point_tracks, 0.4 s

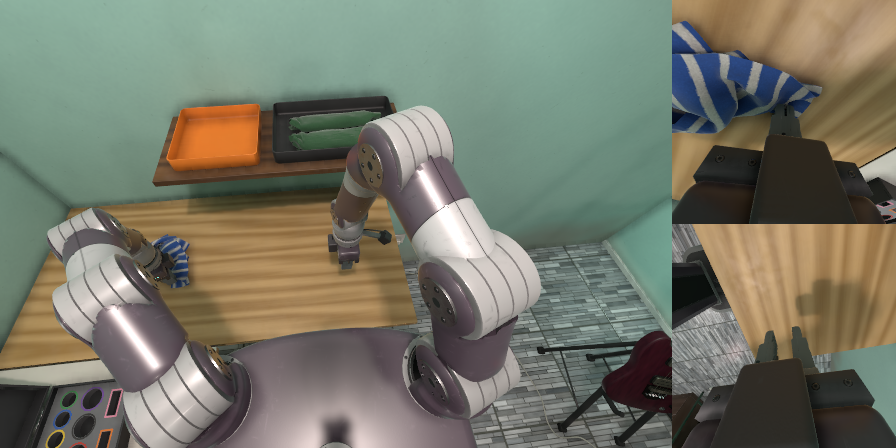R 26 97 790, 0 56 83, -9 -83 55, 24. L -522 175 925, 0 56 83, 50 72 -48, 1. Base. Head -6 56. Camera 1644, 0 -56 -83
0: (346.4, 235.8, 0.690)
1: (345.7, 266.3, 0.778)
2: (343.9, 251.7, 0.802)
10: (149.7, 261.5, 0.825)
11: (170.5, 281.2, 0.920)
12: (168.9, 275.7, 0.930)
base: (0.000, 0.000, 0.000)
head: (-0.099, 0.980)

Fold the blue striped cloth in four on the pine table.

0: (346.6, 235.9, 0.690)
1: (345.9, 266.4, 0.778)
2: (344.0, 251.8, 0.802)
10: (146.9, 259.1, 0.800)
11: (168.5, 279.8, 0.894)
12: (167.1, 274.5, 0.904)
head: (-0.097, 0.979)
